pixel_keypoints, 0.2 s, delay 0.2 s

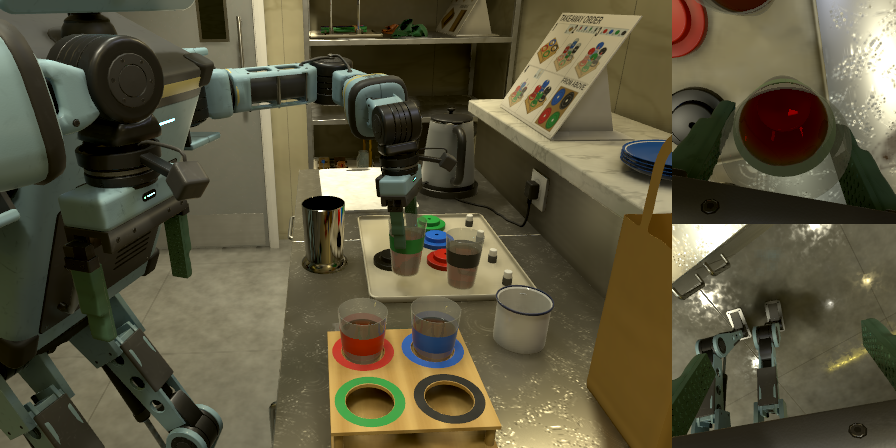R -190 69 509, 1 92 40, -32 38 -87, 110. L 132 19 958, 13 93 34, -39 36 -84, 71. Base. Camera 517, -1 -92 -40

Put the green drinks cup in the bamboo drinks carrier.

R289431500 L559382412558496417572472414 B500500500
